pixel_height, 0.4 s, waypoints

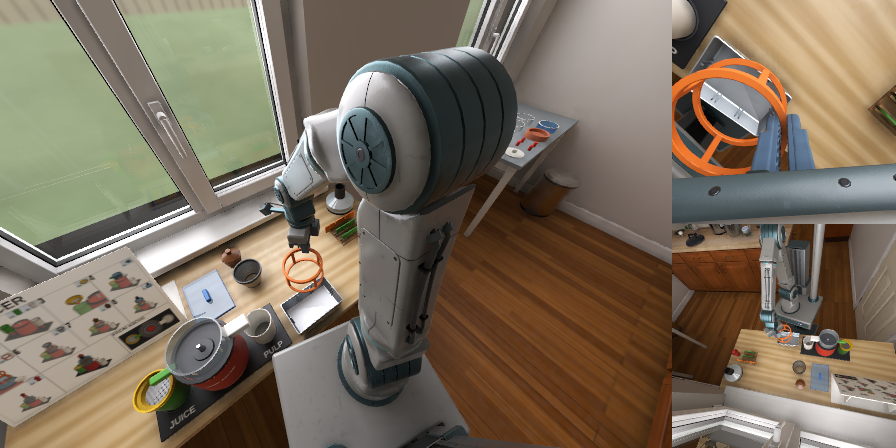R -88 537 381, 0 100 1, 10 -1 99, 6. Base. Camera 775, 0 75 66, 100 0 0

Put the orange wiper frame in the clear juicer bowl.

R257265285499503501494 B500500500
